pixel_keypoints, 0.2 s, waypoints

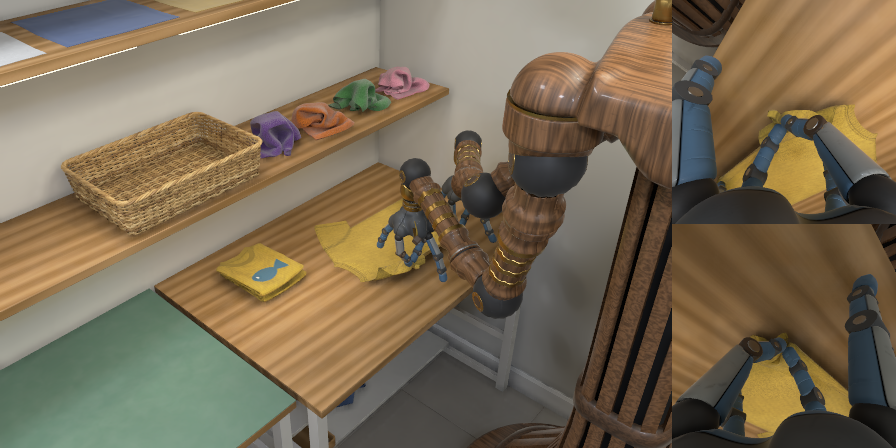R 397 0 2071, 3 83 55, -71 40 -57, 0, tips 0 -9 179, 123 0 175, 0 10 179, -126 0 173. L 214 103 1860, 2 83 55, -71 40 -58, 0, tips 0 7 179, 115 0 177, -1 -10 178, -116 0 177. Base. Camera 1196, -3 -83 -55

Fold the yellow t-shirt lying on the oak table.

R627453499t500533475i506500496m500454461r497500498 L581510498577564498581560498t500469476i501500500m502542464r500500499 B500500500
